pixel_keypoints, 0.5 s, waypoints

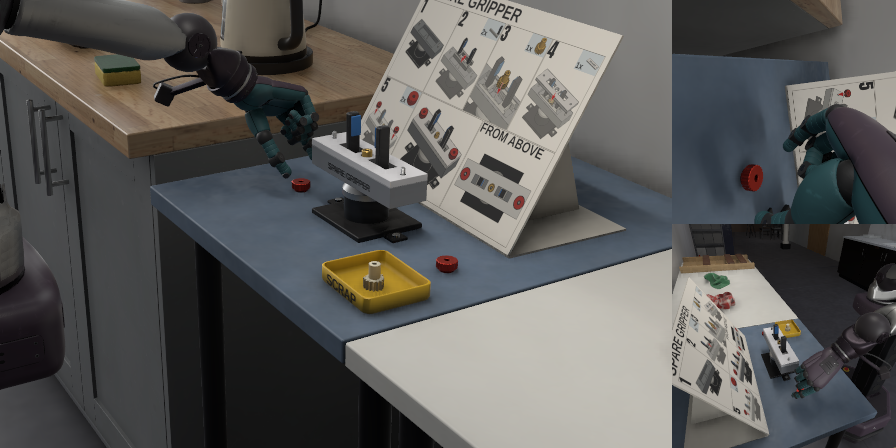R -54 -91 1588, 48 87 9, 47 -34 82, 42, tips 15 8 124, 15 87 125, 7 43 74, -10 40 66, -22 39 59. Base. Camera 577, 1 -92 -39

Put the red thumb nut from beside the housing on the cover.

R421316504452435507471419502t500507500i500491500m500500500r500500500l500500500 B500500500
